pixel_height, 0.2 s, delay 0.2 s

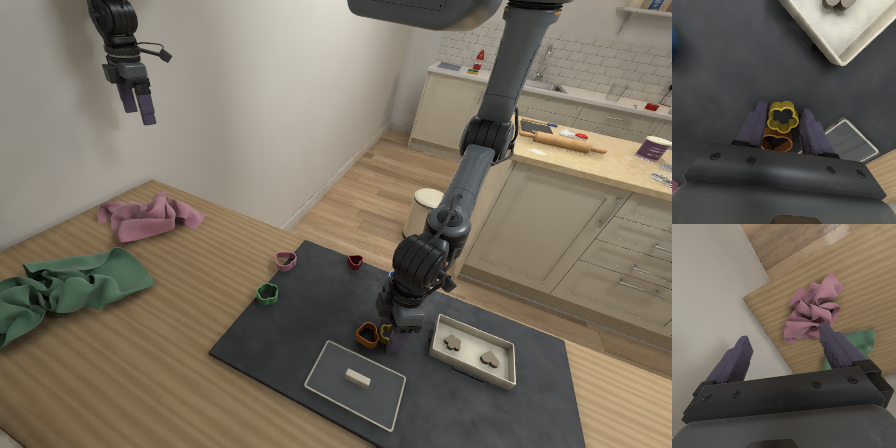R -469 308 795, 0 100 0, 76 0 -65, 94. L 177 544 365, 0 100 0, 13 0 -99, 47. Base. Camera 570, 7 60 80, 99 -12 0

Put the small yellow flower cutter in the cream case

L390331032500500500453 B500500500
